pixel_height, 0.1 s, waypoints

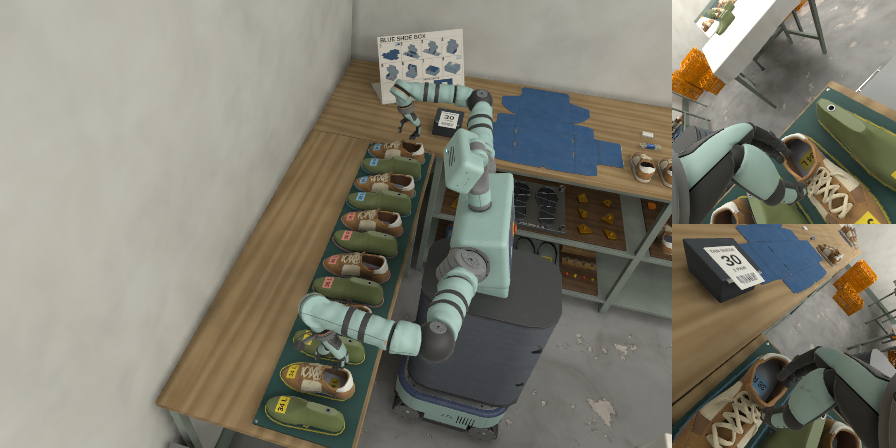R 294 1226 1709, -31 95 11, 91 33 -26, 37, tips 13 14 104, 18 64 105, 3 65 105. L -12 1226 688, -32 94 8, -90 -33 28, 37, tips 13 -15 105, 18 -64 106, 4 -64 106. Base. Camera 1348, 1 72 70, 100 -1 0

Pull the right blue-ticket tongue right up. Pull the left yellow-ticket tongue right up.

R405132122500500506501t500500500i500500500m500500500 L326361122503500505499t500500500i500500500m500501500 B500500500
